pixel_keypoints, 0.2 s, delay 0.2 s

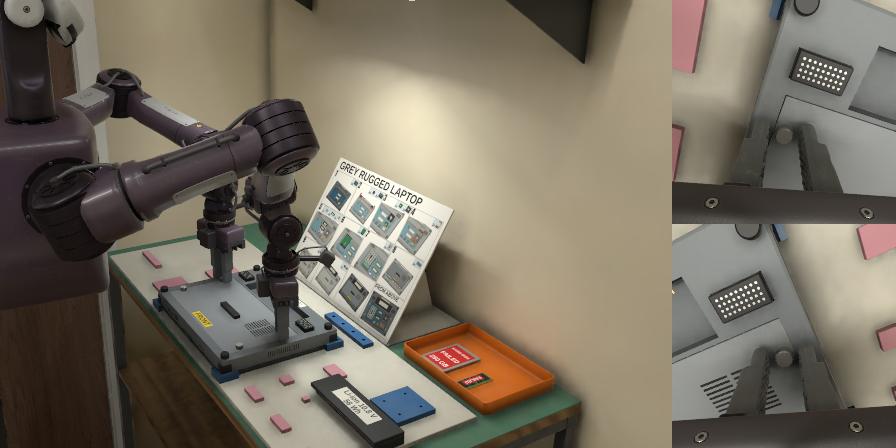R -103 200 1480, -1 93 36, 22 35 -91, 23. L -249 111 1703, -1 93 36, 71 26 -65, 23. Base. Camera 1564, 1 -93 -36

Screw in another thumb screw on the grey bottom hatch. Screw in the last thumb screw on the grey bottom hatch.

R446569500436651493455659507 L384498500396573509376574490 B500500500
